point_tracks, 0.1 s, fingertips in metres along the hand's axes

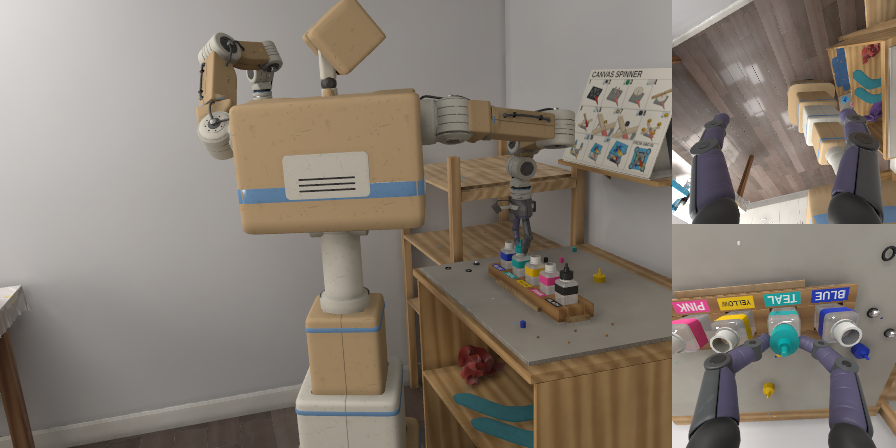R 543 66 1801, 8 97 25, -9 -24 97, 28, tips 0 -22 145, 0 22 146. L -215 -240 1952, 8 97 24, 99 -4 -16, 126, tips 0 75 146, 0 -74 147. Base. Camera 679, -8 -97 -24
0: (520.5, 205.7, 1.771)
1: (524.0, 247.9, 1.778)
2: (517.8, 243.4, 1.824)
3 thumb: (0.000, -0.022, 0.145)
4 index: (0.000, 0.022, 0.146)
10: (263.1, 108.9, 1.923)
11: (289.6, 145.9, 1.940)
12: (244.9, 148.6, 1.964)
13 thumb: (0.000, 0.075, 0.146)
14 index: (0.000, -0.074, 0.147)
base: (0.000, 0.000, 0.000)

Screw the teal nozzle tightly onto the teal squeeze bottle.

0: (520.3, 205.5, 1.772)
1: (520.1, 247.1, 1.786)
2: (521.3, 243.9, 1.816)
3 thumb: (0.000, -0.008, 0.141)
4 index: (0.000, 0.003, 0.139)
10: (263.0, 108.9, 1.923)
11: (289.6, 145.8, 1.940)
12: (244.9, 148.6, 1.964)
